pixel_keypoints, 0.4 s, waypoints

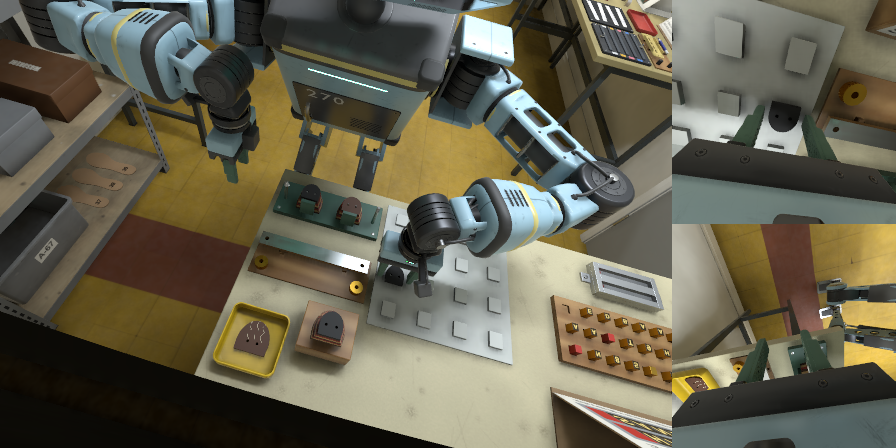R -201 -116 683, -15 52 84, 23 -81 55, 46. L 127 106 707, -13 53 84, -96 -27 2, 53. Base. Camera 650, 15 -53 -84

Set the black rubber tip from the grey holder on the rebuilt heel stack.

R395347500 L577534500546568500571578500
